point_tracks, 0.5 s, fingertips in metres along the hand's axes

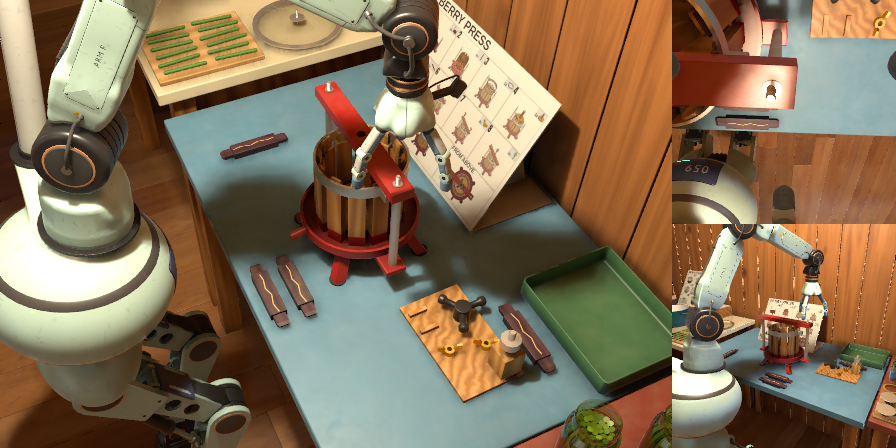R 102 -92 1215, 1 68 73, -5 73 -68, 135, tips 0 -76 147, 65 38 148, -66 38 147. Base. Camera 1136, -1 -68 -73
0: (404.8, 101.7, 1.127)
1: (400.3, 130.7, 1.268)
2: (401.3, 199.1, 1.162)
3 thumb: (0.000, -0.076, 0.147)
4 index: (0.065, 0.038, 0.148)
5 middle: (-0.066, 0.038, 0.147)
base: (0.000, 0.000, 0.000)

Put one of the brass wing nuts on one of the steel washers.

0: (431.5, 144.5, 1.107)
1: (421.3, 176.2, 1.236)
2: (429.3, 233.7, 1.153)
3 thumb: (0.000, -0.061, 0.147)
4 index: (0.048, 0.027, 0.147)
5 middle: (-0.047, 0.028, 0.147)
